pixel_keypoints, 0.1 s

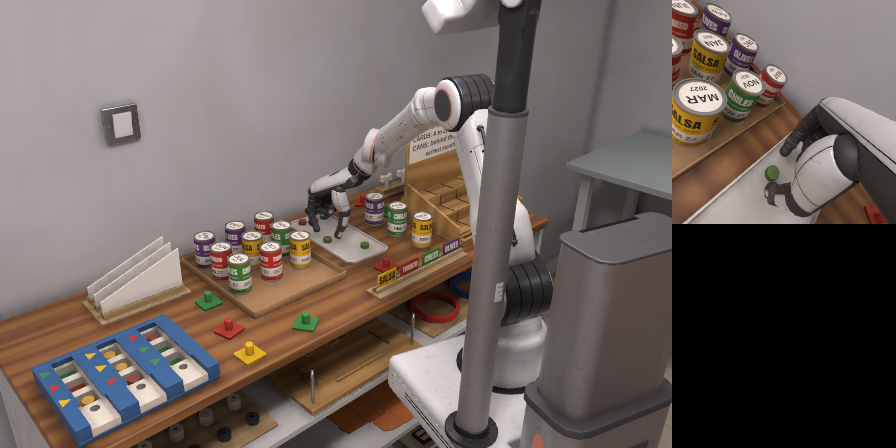R -24 14 1751, -3 89 45, -86 -25 44, 28, tips 21 32 177, 22 100 178, 9 62 105, -14 57 94, -30 56 85. Base. Camera 820, 0 -90 -44

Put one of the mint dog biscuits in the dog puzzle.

R491448501500511500482504502t500500500i500500500m500500500r500500500l500500500 B500500500
